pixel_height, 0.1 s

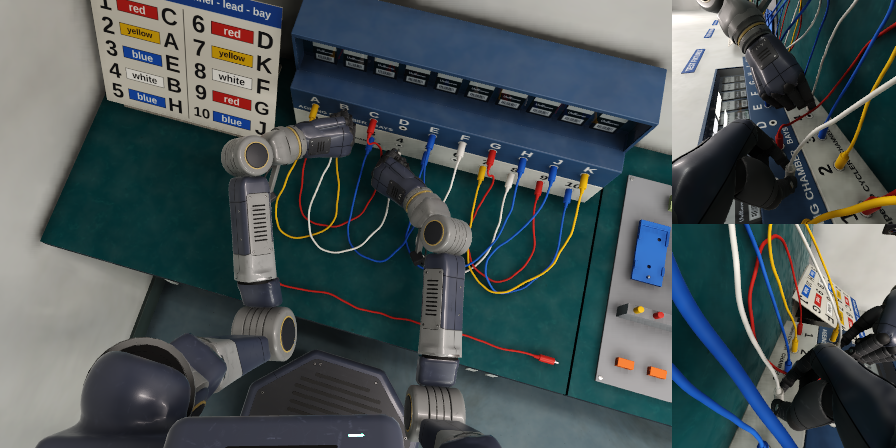R 110 1097 451, 21 56 80, -96 -4 27, 1, tips 15 36 124, 16 60 125, 7 45 64, -10 43 57, -21 42 52. L 0 1017 497, 23 59 78, -96 3 26, 1, tips 15 -35 124, 16 -57 125, 6 -45 63, -10 -43 56, -22 -42 51. Base. Camera 1148, -1 96 28, 100 1 0

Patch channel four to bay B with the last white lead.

R395160051500500500499t501508498i501492498m499500499r500500500l500499500 L341121131500500500499t504470486i506532484m500500500r500500500l501500500 B500500500
